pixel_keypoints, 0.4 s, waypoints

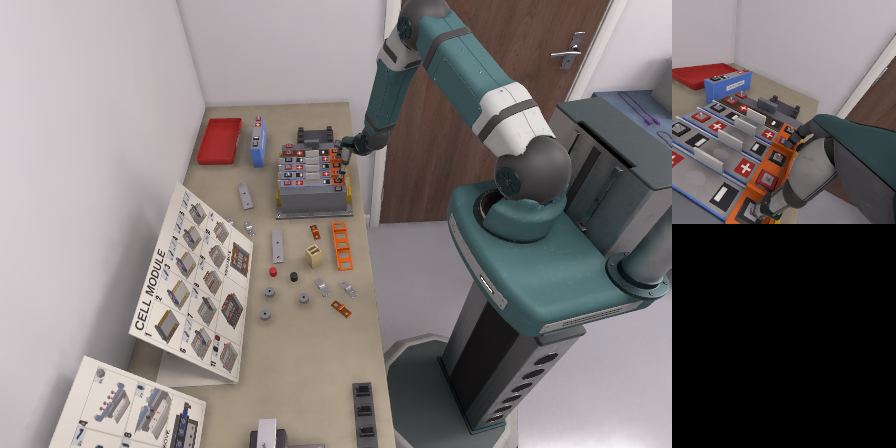R 10 -187 1297, -36 65 67, -5 -73 68, 57, tips 14 -4 124, 15 91 125, 7 45 63. Base. Camera 936, -1 -67 -74

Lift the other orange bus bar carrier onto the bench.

R518358489503411495503395485t501517502i501487501m500500500 B500500500
